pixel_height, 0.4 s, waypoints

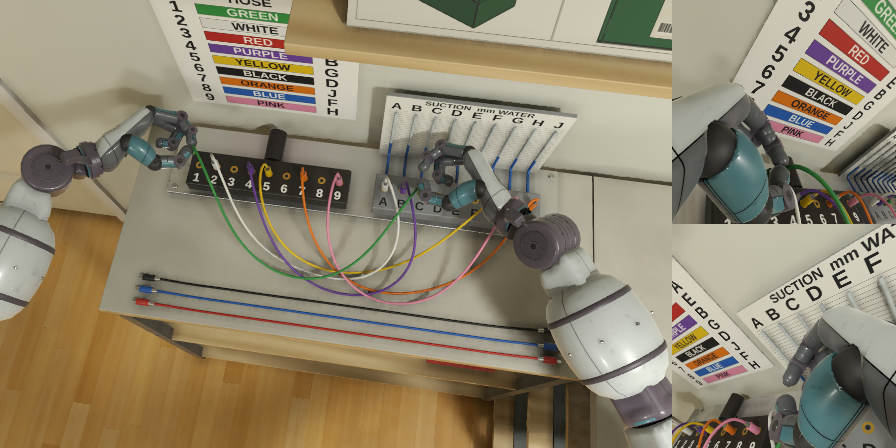R 143 951 443, -91 39 14, 15 0 99, 3, tips 24 42 133, 27 76 135, 9 54 93. L -270 951 503, 90 41 -14, -15 0 -99, 0, tips 23 -48 134, 28 -67 137, 9 -55 86. Base. Camera 1094, -1 94 35, 100 1 0

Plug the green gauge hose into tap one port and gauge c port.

R417175144t500499499i500501500m500500500 L192150130501499510500t502494497i501505497m500500498
